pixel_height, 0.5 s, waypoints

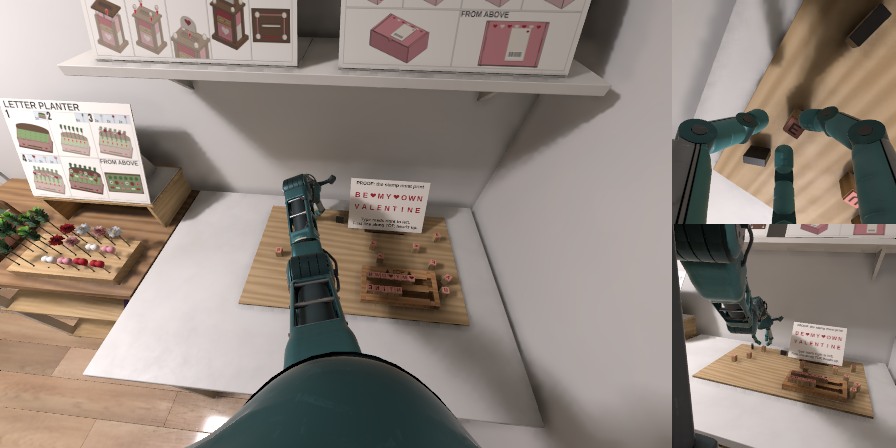R -92 661 629, 2 97 24, -8 24 -97, 33, tips 0 -25 153, 21 12 152, -22 13 153. Base. Camera 725, 0 76 64, 100 0 0

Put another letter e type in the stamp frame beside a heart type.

R310211046499501500501t500499500i499500501m500500500 B500500500
